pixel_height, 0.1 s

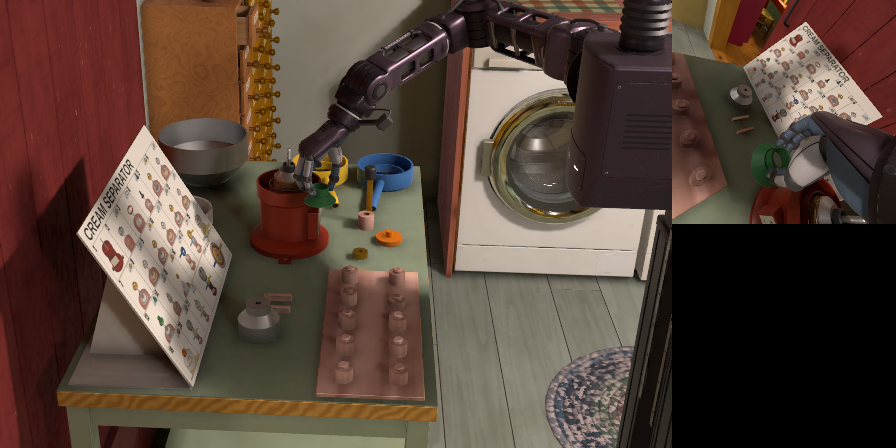R -17 723 1563, 0 100 0, -89 0 -46, 26, tips 13 20 104, 20 57 105, 5 58 105, -9 35 49, -18 35 45. Base. Camera 892, 1 45 89, 100 -2 0

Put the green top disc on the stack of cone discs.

R309161199500500500485t501507498i500497499m500497499r500500500l500500500 B500500500
